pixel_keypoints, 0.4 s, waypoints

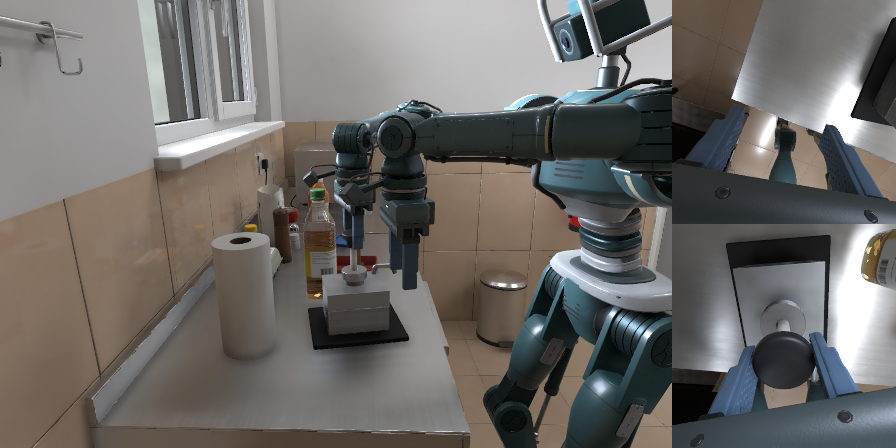R 37 32 932, 3 96 29, -28 -27 92, 46. L 104 74 693, 3 96 28, -12 -27 96, 69. Base. Camera 1346, -3 -96 -28

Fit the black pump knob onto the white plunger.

R515464511520552516512539506 L565458501 B500500500
